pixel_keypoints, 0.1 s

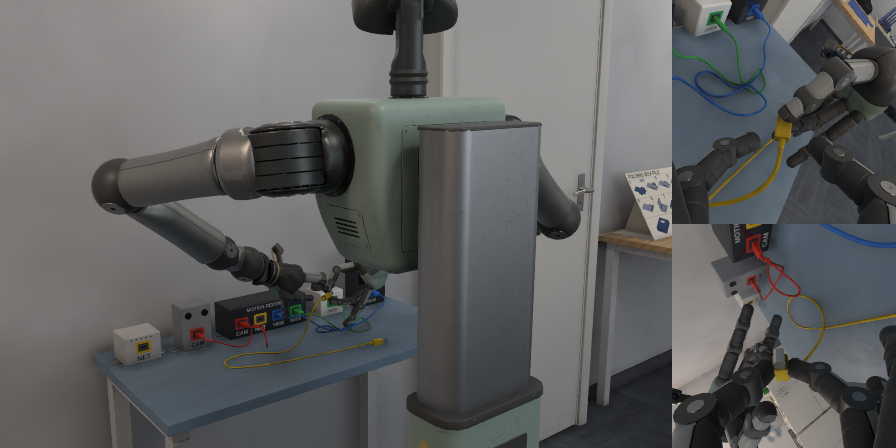R -9 172 1676, -86 50 -8, 50 86 -5, 7, tips 0 -16 144, 23 81 144, 0 9 146, -23 77 145. L -47 165 1644, 64 34 69, 75 -45 -47, 39, tips 0 29 145, 23 -100 132, 0 -27 147, -23 -101 130. Base. Camera 1423, -1 -98 -20

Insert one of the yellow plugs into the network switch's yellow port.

R537566500493598500497608500t500515494i500500500m500479489r500500500 L449586507491599506476611505t500496500i500496496m500505500r500499499
